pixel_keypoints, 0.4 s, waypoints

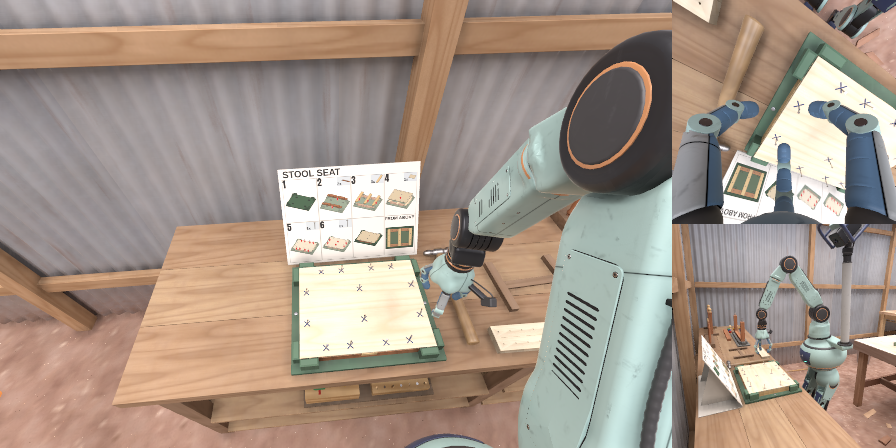R 255 179 719, 0 67 74, -100 6 -6, 65, tips 0 -41 146, 35 20 147, -35 20 147. Base. Head -5 48. Camera 1564, 0 -67 -74

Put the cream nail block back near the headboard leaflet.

R616567500633604503570611497t500459500i536521499m464521499 B500500500
